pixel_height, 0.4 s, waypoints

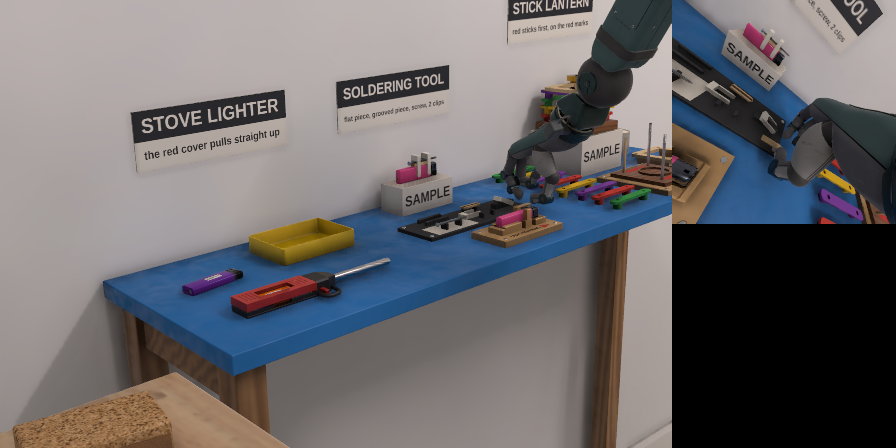R 285 383 1340, -5 100 3, -53 -5 84, 9, tips 17 30 106, 17 65 108, 6 44 74. Base. Camera 391, -1 29 96, 100 4 0

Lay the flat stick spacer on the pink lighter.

R526206001501501501501t500500500i500500500m500500500 B500500500
